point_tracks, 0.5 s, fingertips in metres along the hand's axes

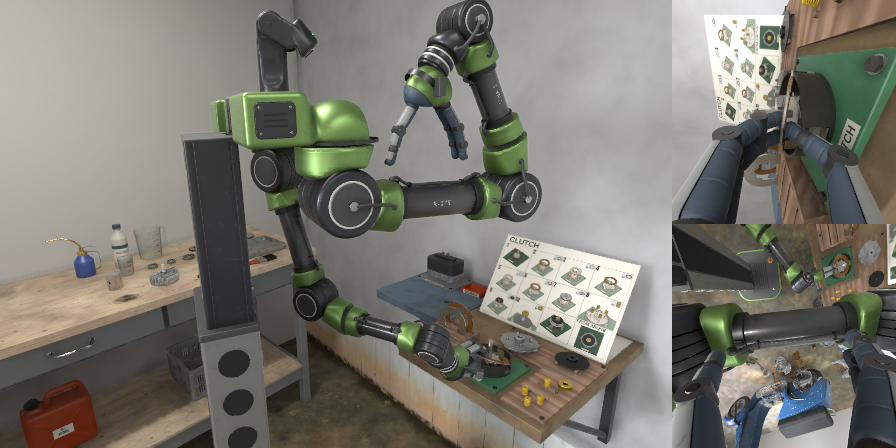R 168 -129 770, 3 96 27, 93 -13 33, 126, tips 0 -75 146, 12 74 147, -12 74 147. L 400 367 1152, 79 4 62, -15 98 13, 0, tips 0 8 145, 12 -8 146, -12 -8 146. Base. Camera 1576, -4 -96 -27
0: (426.9, 85.4, 0.738)
1: (390.2, 156.3, 0.746)
2: (458.2, 150.7, 0.795)
3 thumb: (0.000, -0.075, 0.146)
4 index: (0.012, 0.074, 0.147)
5 middle: (-0.012, 0.074, 0.147)
10: (452.7, 362.5, 1.078)
11: (478.4, 358.5, 1.153)
12: (479.8, 351.7, 1.151)
13 thumb: (0.000, 0.008, 0.145)
14 index: (0.012, -0.008, 0.146)
15 middle: (-0.012, -0.008, 0.146)
base: (0.000, 0.000, 0.000)

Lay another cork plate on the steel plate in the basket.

0: (426.8, 85.4, 0.738)
1: (390.2, 156.2, 0.746)
2: (458.2, 150.7, 0.795)
10: (454.8, 355.0, 1.077)
11: (477.4, 361.4, 1.154)
12: (481.4, 348.0, 1.153)
13 thumb: (0.000, 0.021, 0.145)
14 index: (0.012, -0.020, 0.147)
15 middle: (-0.012, -0.020, 0.147)
